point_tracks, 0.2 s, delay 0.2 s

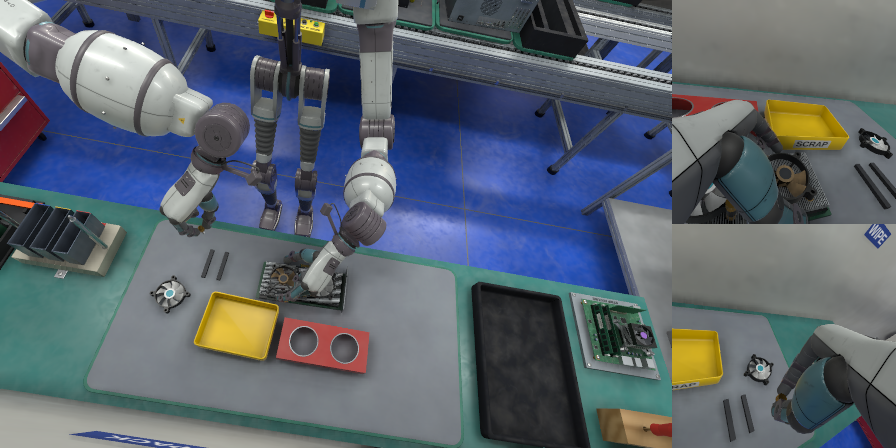R -309 6 756, -12 47 87, -77 51 -38, 0, tips 22 43 153, 24 71 155, 9 56 79. L -131 141 869, -78 22 59, 11 -87 48, 56, tips 22 -6 153, 21 -110 155, 9 -54 93. Camera 888, 12 -47 -87
0: (184.0, 196.9, 0.651)
1: (202.7, 223.2, 0.760)
2: (194.3, 227.8, 0.752)
3: (0.022, 0.043, 0.153)
4: (0.024, 0.071, 0.155)
5: (0.009, 0.056, 0.079)
10: (319.4, 270.6, 0.798)
11: (287.5, 263.5, 0.887)
12: (282.1, 291.1, 0.851)
13: (0.022, -0.006, 0.153)
14: (0.021, -0.110, 0.155)
15: (0.009, -0.054, 0.093)

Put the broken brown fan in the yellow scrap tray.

0: (183.9, 196.9, 0.651)
1: (202.6, 223.2, 0.760)
2: (194.4, 227.7, 0.752)
3: (0.024, 0.056, 0.149)
4: (0.026, 0.060, 0.150)
10: (319.6, 270.7, 0.797)
11: (287.4, 264.8, 0.884)
12: (282.5, 290.1, 0.851)
13: (0.022, -0.011, 0.153)
14: (0.021, -0.105, 0.155)
